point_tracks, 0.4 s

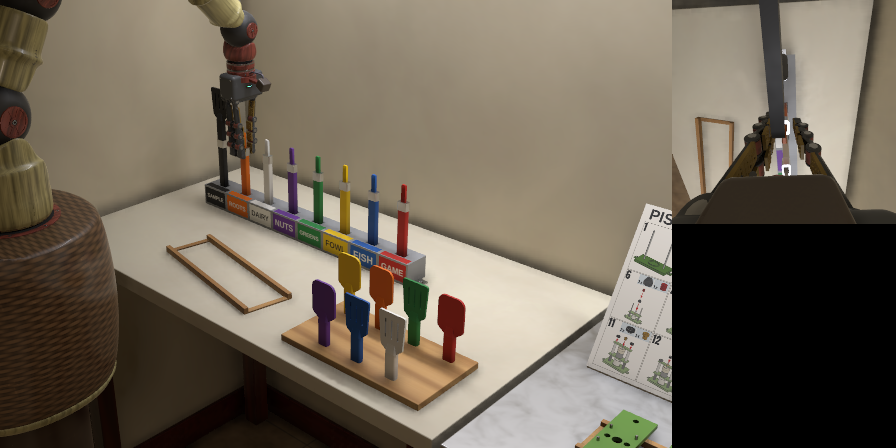R -215 -181 2128, 0 91 42, 69 -30 66, 28. Base. Camera 889, 0 -91 -42
0: (241.0, 96.0, 2.078)
1: (235.3, 148.1, 2.112)
2: (250.9, 143.0, 2.144)
base: (0.000, 0.000, 0.000)

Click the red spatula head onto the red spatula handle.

0: (240.8, 84.2, 2.066)
1: (235.6, 136.6, 2.101)
2: (250.3, 132.0, 2.131)
